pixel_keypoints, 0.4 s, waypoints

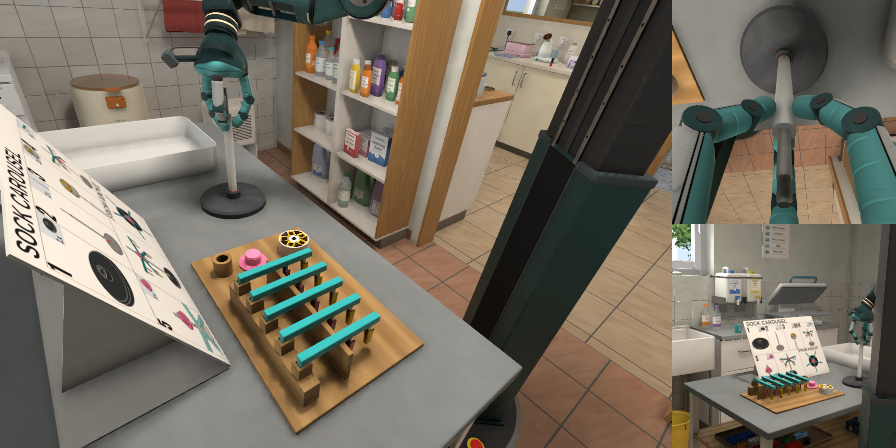R -225 -212 739, -8 82 56, -1 -56 83, 17, tips 0 -17 153, 14 8 153, -15 9 153. Base. Camera 449, 9 -83 -56

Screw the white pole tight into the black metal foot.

R385251501388348510393344490t500509497i489494495m512494495 B500500500
